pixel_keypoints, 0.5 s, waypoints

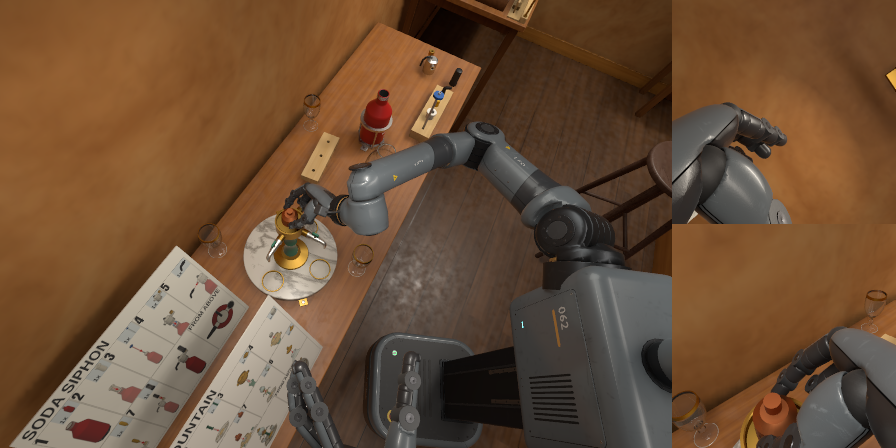R -102 -22 834, -70 46 55, -18 -85 49, 20, tips 18 20 123, 25 69 125, 6 45 64, -14 43 56. L 22 152 370, -9 -93 36, 99 -4 15, 96, tips 17 13 122, 29 -106 123, 6 -107 125, -18 -107 121. Base. Camera 1012, 10 -43 -90

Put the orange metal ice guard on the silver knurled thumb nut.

R491450514457495518455482509t502513498i499486496m500500500r500500500 L535892500
